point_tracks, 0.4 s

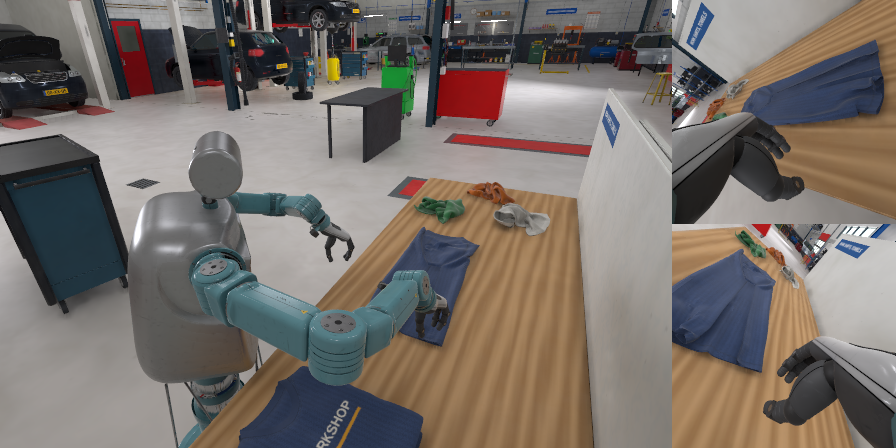R 244 273 986, 3 89 45, 79 -30 54, 40, tips 15 19 124, 21 74 125, 4 74 126. L 9 117 1307, -3 90 44, -95 11 -28, 40, tips 15 -19 124, 21 -75 126, 4 -74 125. Base. Camera 1623, -3 -89 -45
0: (432.3, 290.1, 0.931)
1: (420.5, 332.4, 0.969)
2: (435.4, 322.1, 1.002)
3: (0.015, 0.019, 0.124)
4: (0.021, 0.074, 0.125)
5: (0.004, 0.074, 0.126)
10: (338.8, 225.7, 1.254)
11: (329.4, 257.7, 1.298)
12: (345.9, 255.4, 1.315)
13: (0.015, -0.019, 0.124)
14: (0.021, -0.075, 0.126)
15: (0.004, -0.074, 0.125)
base: (0.000, 0.000, 0.000)

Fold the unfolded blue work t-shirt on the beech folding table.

0: (434.3, 284.2, 0.973)
1: (424.4, 325.7, 1.009)
2: (435.9, 314.4, 1.047)
5: (0.004, 0.075, 0.125)
10: (350.1, 235.9, 1.212)
11: (341.7, 269.8, 1.251)
12: (357.0, 264.9, 1.278)
15: (0.004, -0.075, 0.125)
